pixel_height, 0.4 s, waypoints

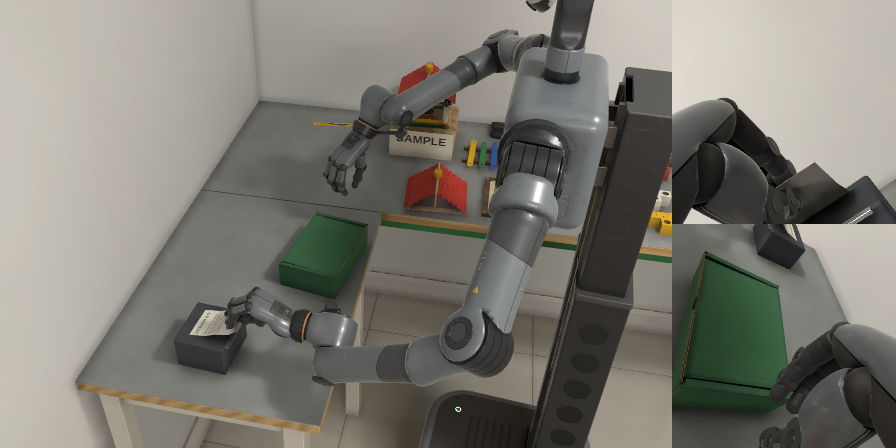R 26 1014 1490, -1 100 5, -78 2 -62, 22, tips 17 28 124, 25 66 125, 6 67 125, -14 67 121. L -209 1032 1053, -79 57 24, 55 82 -17, 0, tips 16 -40 122, 24 -50 125, 6 -51 124, -13 -46 119. Base. Camera 1152, 0 61 80, 100 1 0

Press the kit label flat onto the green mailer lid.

R348185139500500500499i500500500m500500500r500500500 L219292174500500500501t503479491i499515493m500507496r500500500 B500500500
